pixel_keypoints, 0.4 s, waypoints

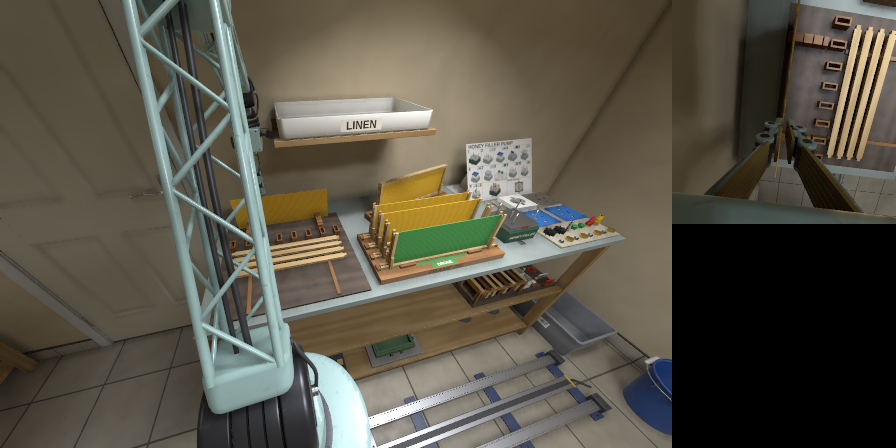R -306 -146 912, 1 80 60, 25 58 -78, 8. Base. Head -106 37. Camera 629, 0 -80 -60

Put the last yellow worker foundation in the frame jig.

R420417531426455534426462525 B500500500
